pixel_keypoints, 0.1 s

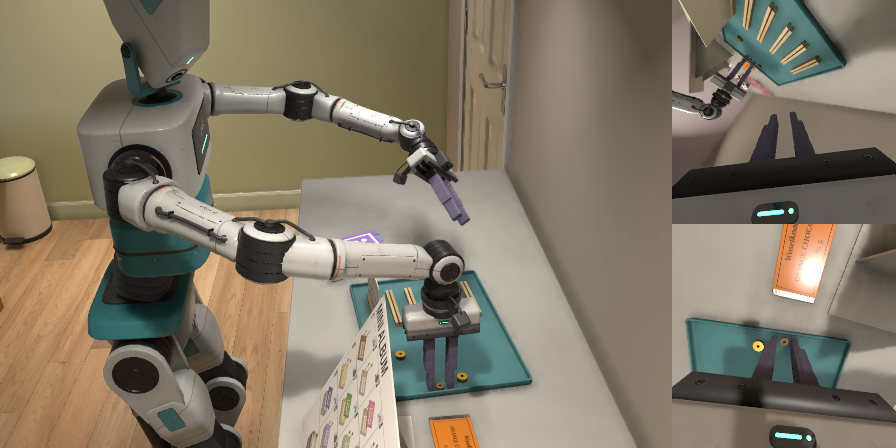R 192 290 1358, 6 87 48, -99 11 -8, 24. L 266 -18 1592, 33 74 -59, 62 29 72, 22. Base. Camera 1761, -6 -87 -49

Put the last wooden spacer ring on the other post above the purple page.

R603654500608731499596734501 L599428500 B500500500
